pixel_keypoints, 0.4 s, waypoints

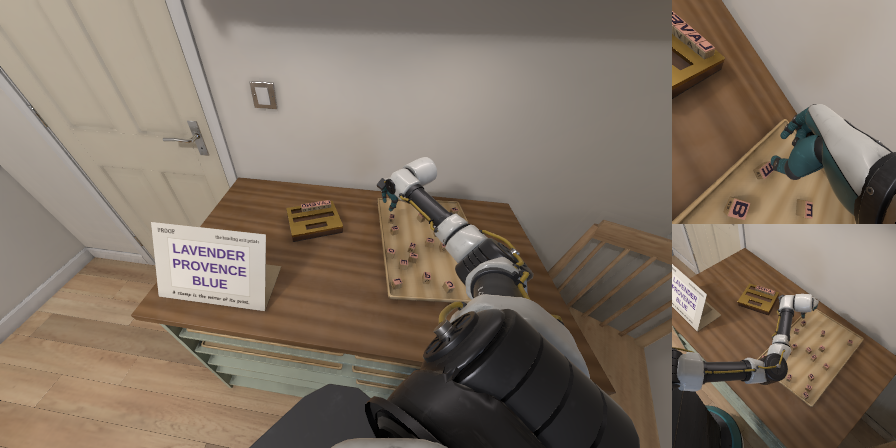R 186 -72 881, 2 69 72, -31 -68 66, 18, tips 15 24 124, 16 70 125, 7 44 74, -10 40 66, -22 39 59. Base. Head -40 42. Camera 1470, 1 -72 -69

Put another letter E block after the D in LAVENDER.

R563434483555480484556473478t500500500i500500500m500500500r500500499l500500500 B500500500 E501500
